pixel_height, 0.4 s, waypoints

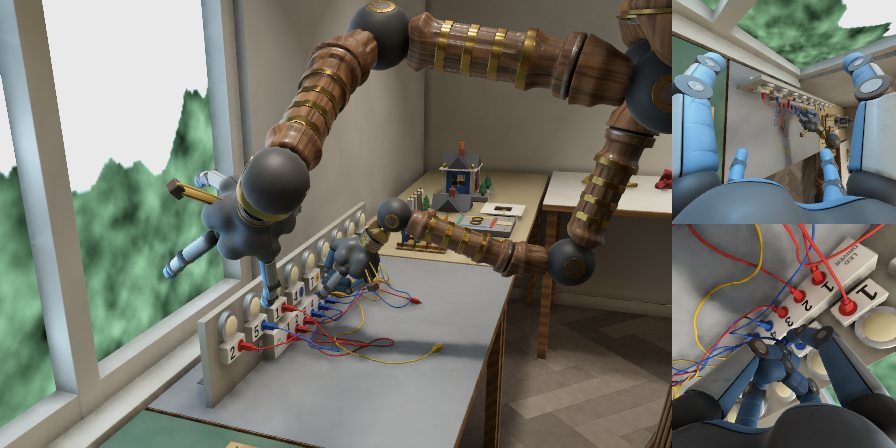R -41 627 1492, -59 77 24, -72 -64 28, 0, tips 0 18 152, 18 0 179, 0 -24 110, -9 -1 176. L -171 309 955, -33 51 79, -47 -82 33, 195, tips 0 110 179, 110 0 179, 0 -110 179, -110 0 179. Base. Camera 747, -1 29 96, 100 3 0

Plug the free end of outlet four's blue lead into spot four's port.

R323290118499500500500t500505496i482499490m500497504r517501489 L234238439 B500500500
